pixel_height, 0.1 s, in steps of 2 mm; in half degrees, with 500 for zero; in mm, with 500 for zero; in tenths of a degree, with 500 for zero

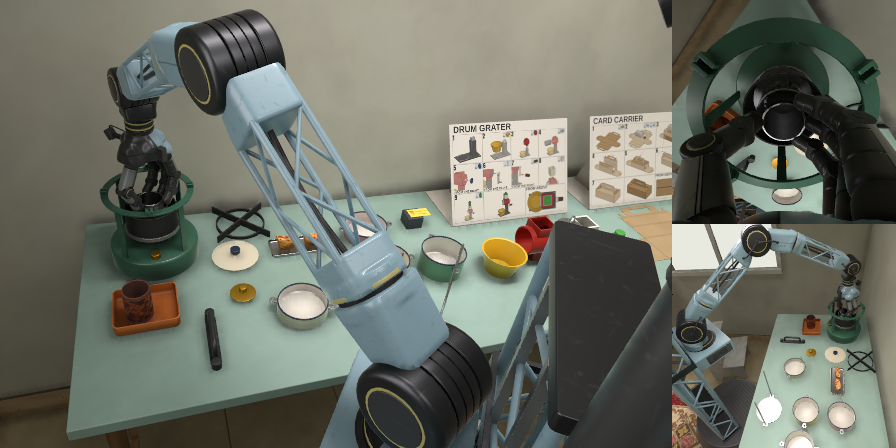R -374 730 1029, -1 100 2, 47 -2 88, 53, tips 0 -39 176, 30 20 178, 0 37 178, -30 23 178. Base. Camera 1695, 6 60 80, 100 -10 0

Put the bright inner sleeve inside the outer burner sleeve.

R148195482499500498486t500520495i500490497m500489498r500487496 B500500500
